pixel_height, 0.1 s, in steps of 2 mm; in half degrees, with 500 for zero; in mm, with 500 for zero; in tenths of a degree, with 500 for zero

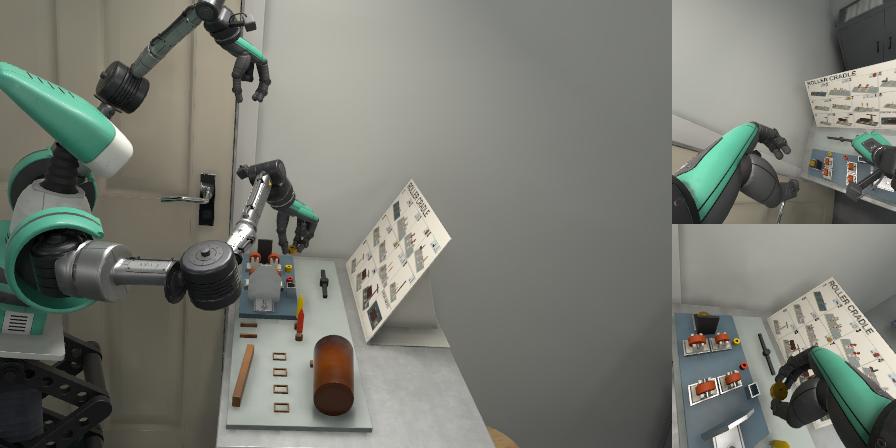R -36 627 1485, 0 100 0, 70 0 71, 20, tips 15 27 124, 24 63 126, 6 62 125, -10 43 56, -22 41 51. L -164 303 1555, 0 100 0, -67 0 -74, 37, tips 15 -21 124, 24 -73 125, 6 -73 125, -10 -40 66, -22 -39 59. Base. Camera 1648, 4 35 93, 99 -10 0

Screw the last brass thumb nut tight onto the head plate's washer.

R282251508500520501485t501512497i499493498m500495498r500500500l500500500 L248095673500500500501t501500500i500500500m500500500r500500500l500500500 B500500500
